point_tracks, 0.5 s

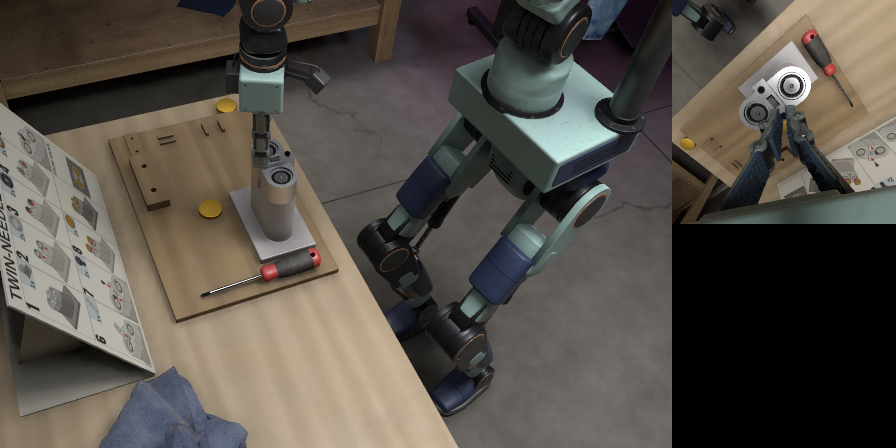R -116 -110 1195, -9 64 77, 1 77 -64, 8. Camera 1851, 9 -63 -77
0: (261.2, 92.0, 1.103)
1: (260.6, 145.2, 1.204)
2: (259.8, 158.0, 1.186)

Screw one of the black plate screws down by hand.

0: (260.5, 92.0, 1.103)
1: (267.2, 149.4, 1.199)
2: (251.9, 153.4, 1.191)
